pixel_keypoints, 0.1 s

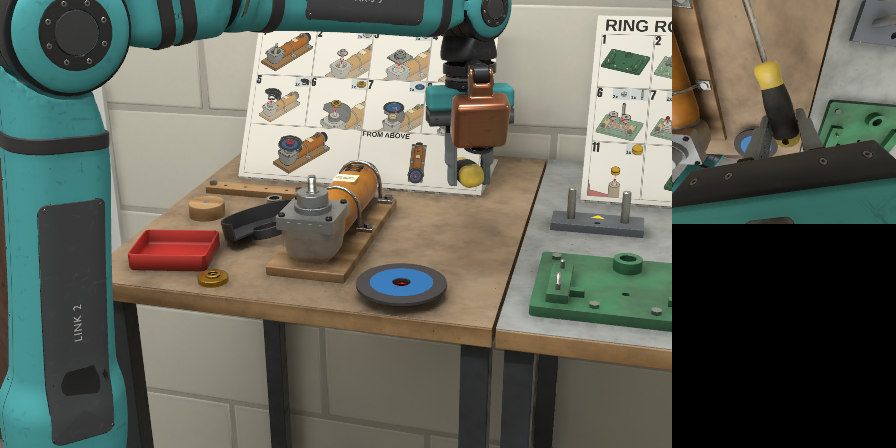R 180 -66 1260, 4 96 29, 100 -4 1, 33. Camera 532, -3 -93 -38

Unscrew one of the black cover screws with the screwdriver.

R642262510634399492666392503
